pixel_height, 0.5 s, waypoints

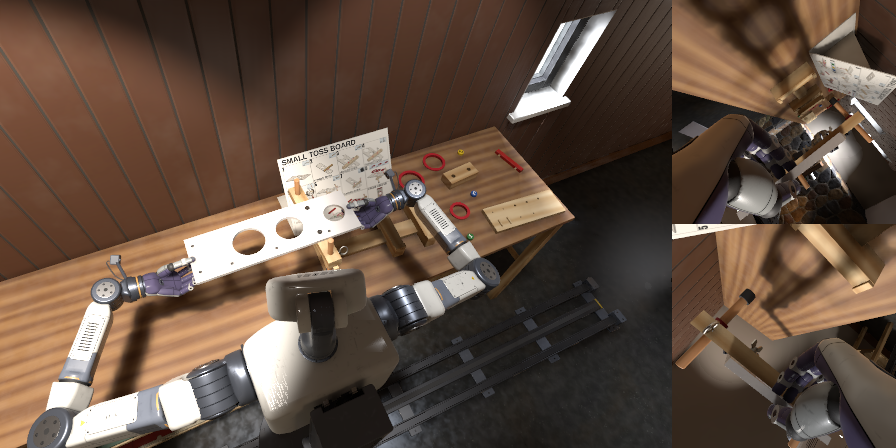R 98 1053 739, -79 -51 -35, -46 86 -20, 8, tips 15 34 124, 21 57 125, 4 57 125, -12 53 121, -28 54 109. L -322 1052 549, 82 -44 37, -41 -90 -18, 7, tips 15 -35 124, 21 -57 126, 4 -57 125, -12 -53 120, -28 -53 110. Base. Camera 1362, 5 84 55, 100 -6 0

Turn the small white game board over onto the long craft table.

R346208311500500501492t501524491i500489496m501491496r501496498l500500500 L193260312502500499493t501477491i499514494m500503499r500501499l500499500 B500517500
